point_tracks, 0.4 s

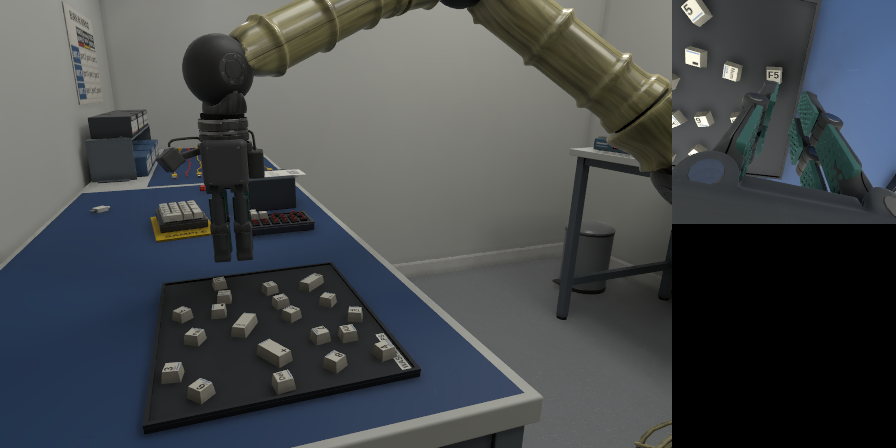R -143 28 640, 2 96 29, -17 -28 94, 24. Camera 1129, -1 -96 -28
0: (225.3, 157.6, 0.605)
1: (232.1, 248.2, 0.620)
2: (233.5, 238.1, 0.661)

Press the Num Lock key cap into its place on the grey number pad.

0: (213.2, 179.8, 0.552)
1: (220.3, 278.6, 0.566)
2: (223.5, 265.5, 0.607)
